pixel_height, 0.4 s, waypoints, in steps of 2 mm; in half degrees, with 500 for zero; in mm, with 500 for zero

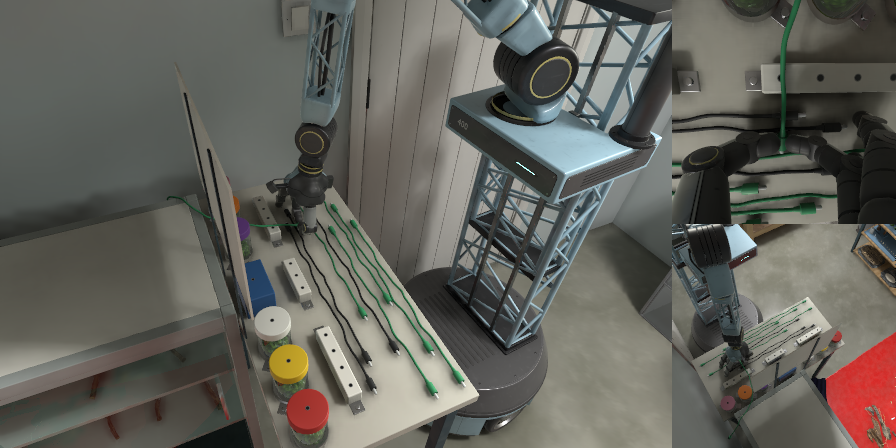R -83 814 902, -17 99 1, -34 -7 94, 5, tips 0 -17 159, 30 95 176, 0 12 162, -30 100 173. Camera 1678, 1 67 74, 100 -1 0

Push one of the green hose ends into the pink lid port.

R299222435499499499495t500517489i500500500m500472481r500495502
